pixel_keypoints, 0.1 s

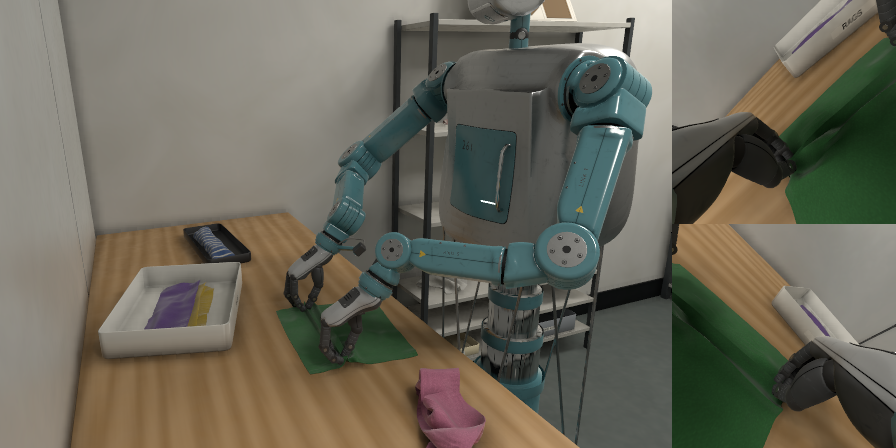R -68 185 1189, 2 96 29, -95 10 -29, 0, tips 16 43 122, 20 57 125, 4 58 124. L 11 246 978, 2 96 29, 95 -11 30, 0, tips 16 -42 122, 20 -57 125, 4 -54 123. Base. Camera 532, -2 -96 -29

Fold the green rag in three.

R468543499t502518492i500487494m501494497 L505603499t502482492i500515494m500505498 B500500500
